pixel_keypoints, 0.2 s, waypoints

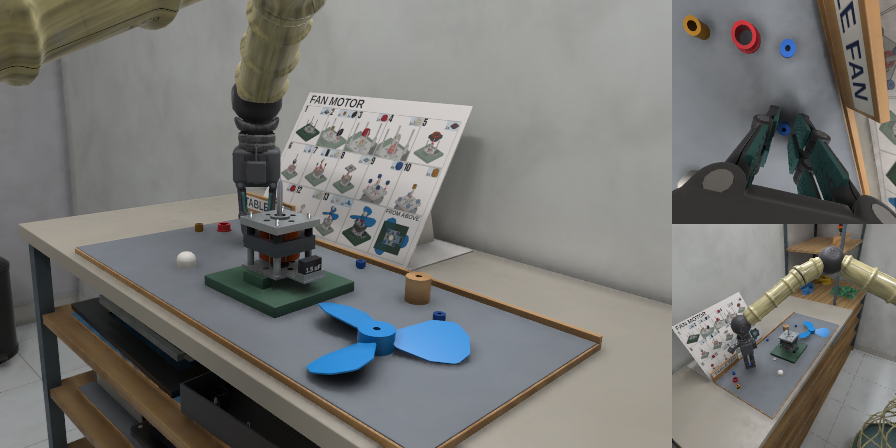R -140 11 1081, -3 97 25, 99 0 10, 22. Camera 326, 3 -97 -26

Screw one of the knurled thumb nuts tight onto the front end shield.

R421408498413508500429508499
